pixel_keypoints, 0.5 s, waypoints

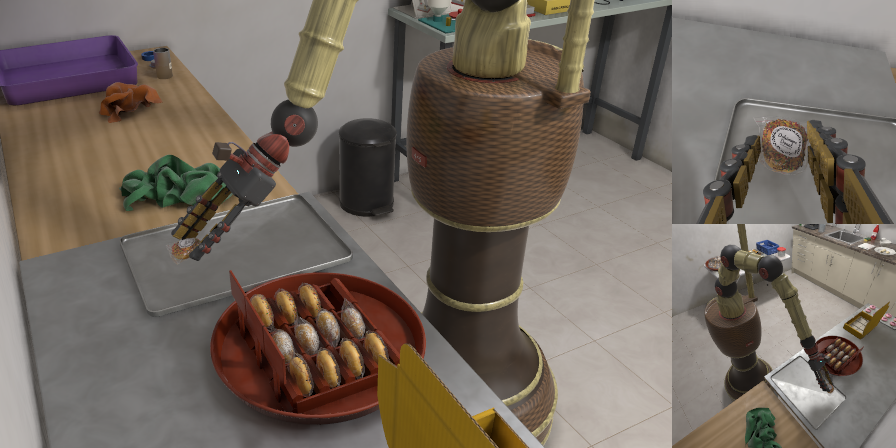R -255 29 1252, -66 74 14, -52 -58 63, 46. Base. Camera 778, -1 -85 -53

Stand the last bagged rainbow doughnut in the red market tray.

R411446498382540504359508484 B500500500
